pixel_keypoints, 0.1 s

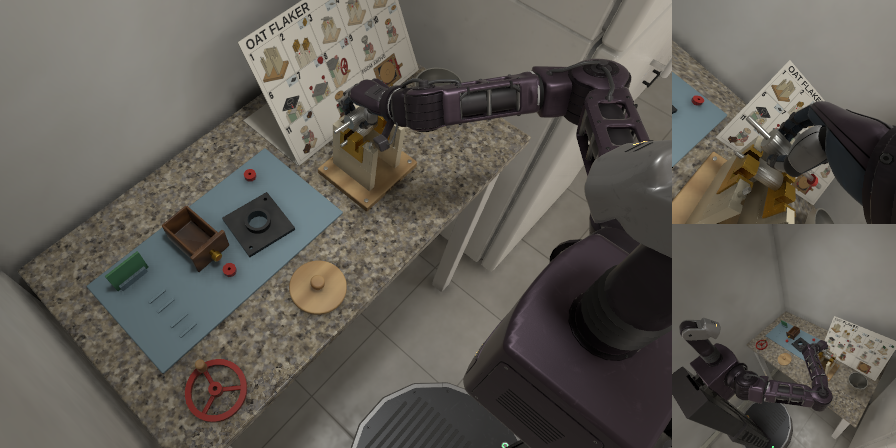R 40 -206 1039, -17 25 95, -66 -75 8, 24, tips 14 21 104, 20 57 105, 6 57 105, -9 36 47, -18 35 43. Base. Camera 1001, 0 -50 -87

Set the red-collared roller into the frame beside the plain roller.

R553306519540355519531339516t502526490i498486496m499488495r500500500l500500500 B500500500
